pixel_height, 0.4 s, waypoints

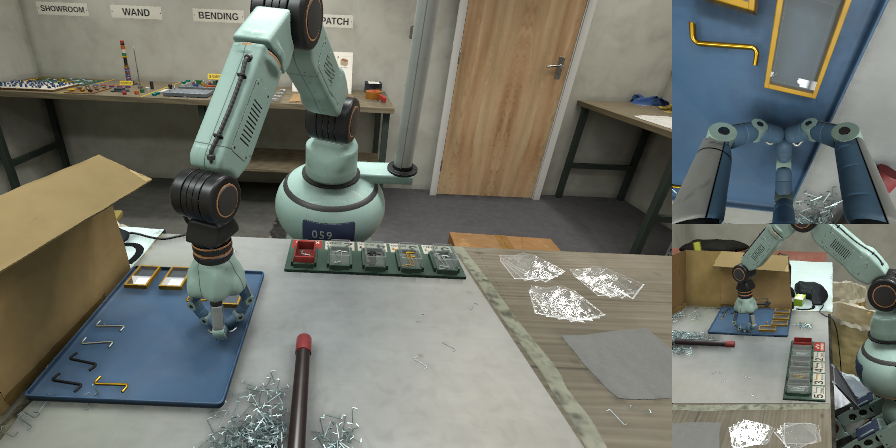R -177 483 536, 0 100 1, 95 0 -31, 2, tips 0 -9 133, 8 5 133, -8 4 133. Base. Camera 488, 2 45 89, 100 -4 0

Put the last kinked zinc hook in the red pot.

R229304042500527501498t500504497i494497496m506497495
